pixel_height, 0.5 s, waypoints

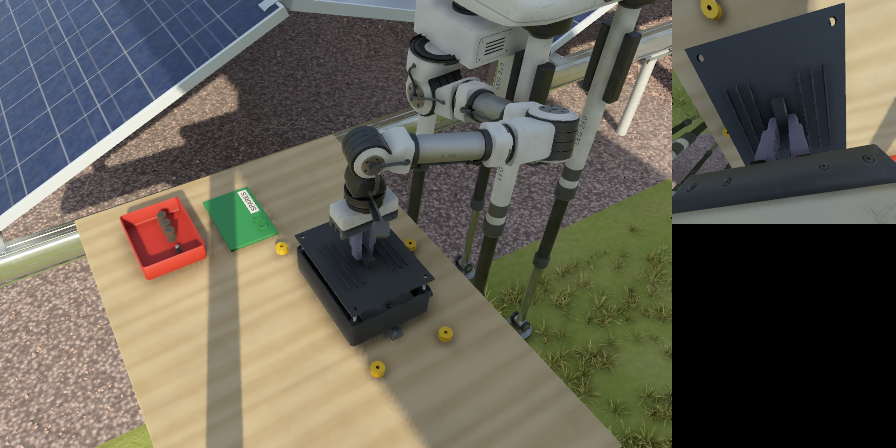R 46 800 742, 0 100 0, -87 0 -49, 13. Base. Camera 914, 0 70 71, 100 0 0

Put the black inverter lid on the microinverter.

R361252106500500500494 B499500500
